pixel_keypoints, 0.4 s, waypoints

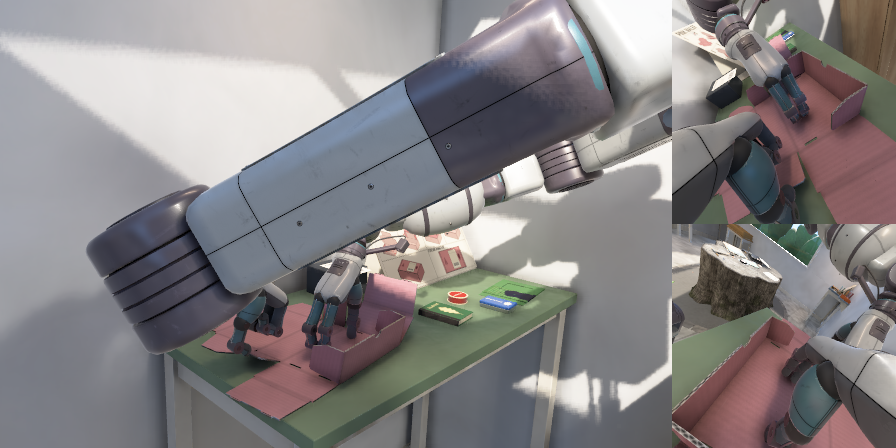R 2 231 1055, -3 98 21, -58 16 -80, 80, tips 22 7 153, 30 109 154, 6 106 154. L -146 238 988, -13 99 7, -58 -2 -82, 9, tips 24 -21 136, 30 -52 80, 8 -50 80. Base. Camera 1267, 3 -98 -21

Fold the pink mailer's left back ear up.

R502597502516666507485696504t499499500i500500500m500504501 L439575518428668521436665516t500494496i500500500m500500500 B500500500
